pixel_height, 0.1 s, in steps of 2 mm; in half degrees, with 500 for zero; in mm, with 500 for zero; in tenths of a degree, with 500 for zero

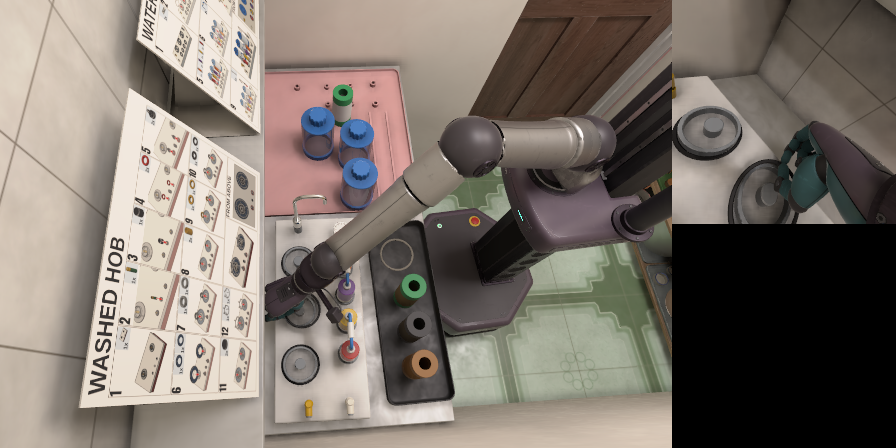R -92 1011 179, -3 100 -9, -92 -6 -38, 0, tips 17 37 107, 19 52 107, 6 45 64, -10 42 57, -22 42 52. Base. Camera 1881, 3 92 38, 100 -3 0

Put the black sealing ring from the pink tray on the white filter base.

R283314432499496497500t500505497i500496498m500500500r500500500l500500500 B500500500
